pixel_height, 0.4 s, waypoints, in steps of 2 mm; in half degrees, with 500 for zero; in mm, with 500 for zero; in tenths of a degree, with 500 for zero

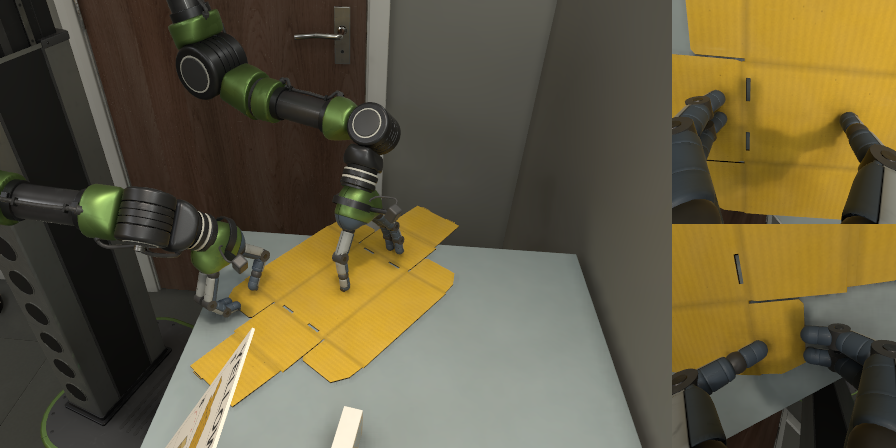R -163 649 648, 26 96 -2, -68 17 -71, 30, tips 0 -24 129, 12 23 131, -12 25 131. L 52 637 720, 20 97 -15, -70 3 -72, 116, tips 0 67 145, 12 -65 147, -12 -66 146. Base. Camera 1476, -1 61 80, 100 1 0

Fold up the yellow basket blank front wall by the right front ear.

R244299413500500500499t500500500i500500500m500497500 L369269411503499498485t500497502i500500500m500506502 B500500500
